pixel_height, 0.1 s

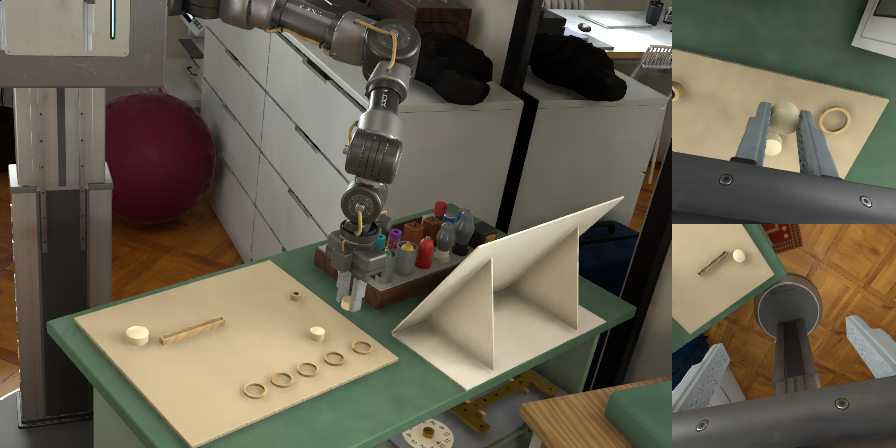R -385 416 1298, 0 100 0, -94 0 -34, 110. L 129 857 1370, 0 100 0, 65 0 -76, 25. Base. Camera 925, 6 46 89, 99 -12 0

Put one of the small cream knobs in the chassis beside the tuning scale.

R045040509 L348298071500500500476 B500500500
